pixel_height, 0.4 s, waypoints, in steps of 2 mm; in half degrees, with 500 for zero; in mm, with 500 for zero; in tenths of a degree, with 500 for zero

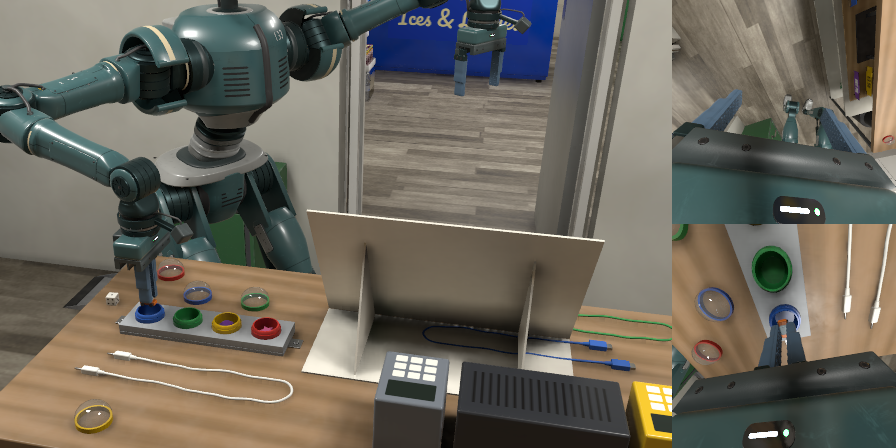R -316 648 1067, -1 100 0, -22 0 -98, 9. L 302 397 1506, 0 100 0, -73 0 -69, 110. Base. Camera 1492, 0 43 90, 100 -1 0

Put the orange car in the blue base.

R148298417500500500498 L476084547 B500500500
